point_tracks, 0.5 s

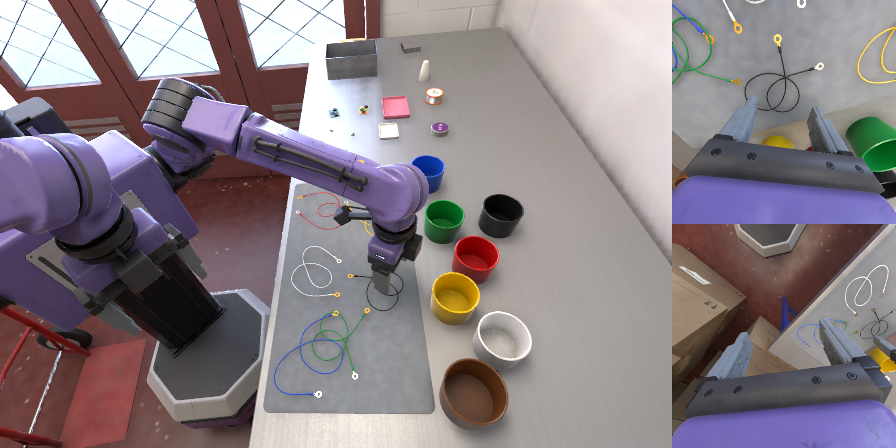R -231 96 457, 10 64 77, 65 -62 44, 94. L 105 87 646, 10 64 76, 51 -69 51, 71. Camera 611, -10 -64 -77
0: (109.3, 240.9, 0.365)
1: (124.3, 326.0, 0.432)
2: (198.2, 265.3, 0.482)
10: (392.4, 229.4, 0.554)
11: (400.2, 251.2, 0.669)
12: (379.8, 287.6, 0.623)

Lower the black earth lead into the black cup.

0: (109.4, 240.9, 0.365)
1: (124.3, 326.0, 0.432)
2: (198.3, 265.4, 0.482)
10: (391.4, 243.4, 0.583)
11: (399.1, 262.1, 0.698)
12: (379.4, 297.6, 0.651)
